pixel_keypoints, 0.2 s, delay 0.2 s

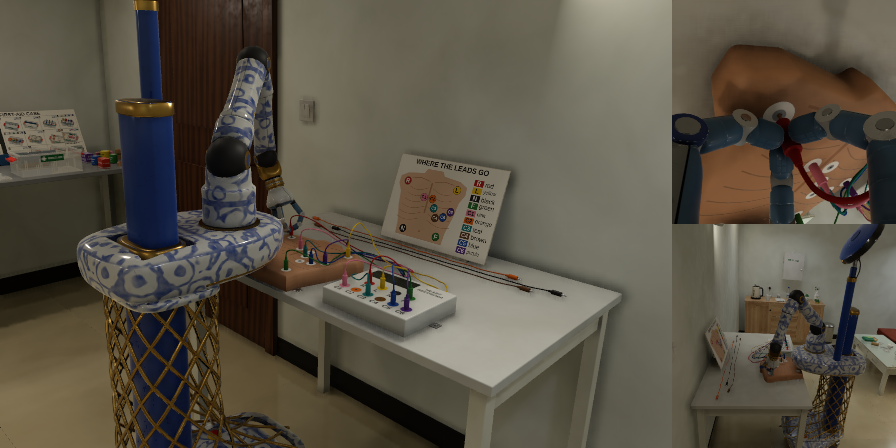R -145 26 1878, 32 95 2, 73 -23 -64, 8, tips 0 -9 129, 12 5 131, -12 5 131. Base. Camera 614, 3 -96 -28

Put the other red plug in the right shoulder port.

R442460501452514499456512502t500503499i487496492m512496492 B500500500
